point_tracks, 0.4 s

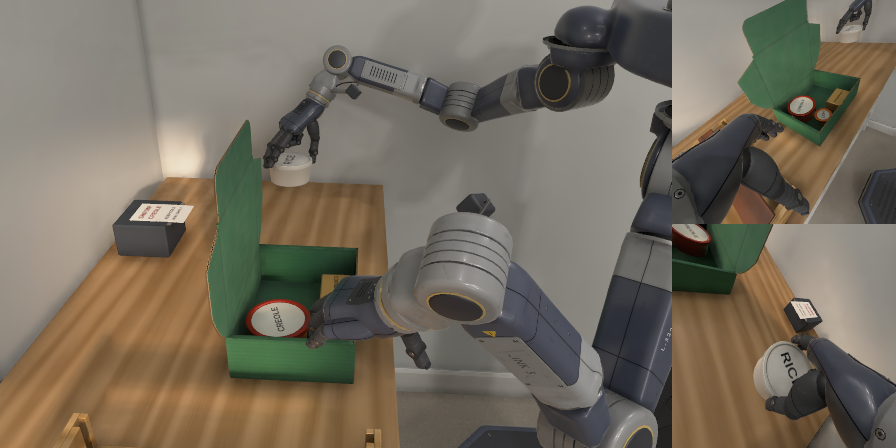R -83 -150 1251, -2 87 49, -83 26 -50, 96, tips 17 17 126, 24 130 110, 3 129 119, -9 33 68, -19 34 61. L 45 135 620, 17 68 71, 84 27 -46, 96, tips 15 12 123, 21 -106 124, 4 -106 125, -13 -107 122, -28 -104 102. Base. Camera 608, 2 -88 -48
0: (298.6, 108.8, 1.192)
1: (320.4, 154.0, 1.279)
2: (277.7, 164.0, 1.222)
3: (0.017, 0.017, 0.126)
4: (0.024, 0.130, 0.110)
5: (0.003, 0.129, 0.119)
6: (-0.009, 0.033, 0.068)
7: (-0.019, 0.034, 0.061)
10: (360.2, 275.7, 0.534)
11: (420.0, 358.6, 0.593)
12: (332.1, 321.3, 0.646)
13: (0.015, 0.012, 0.123)
14: (0.021, -0.106, 0.124)
15: (0.004, -0.106, 0.125)
16: (-0.013, -0.107, 0.122)
17: (-0.028, -0.104, 0.102)
base: (0.000, 0.000, 0.000)

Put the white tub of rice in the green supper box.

0: (320.1, 115.1, 1.110)
1: (338.2, 163.2, 1.196)
2: (300.6, 174.1, 1.139)
3: (0.017, 0.033, 0.124)
5: (0.004, 0.116, 0.125)
6: (-0.009, 0.033, 0.067)
7: (-0.019, 0.034, 0.062)
10: (360.1, 276.2, 0.534)
11: (419.9, 359.1, 0.593)
12: (332.0, 321.7, 0.646)
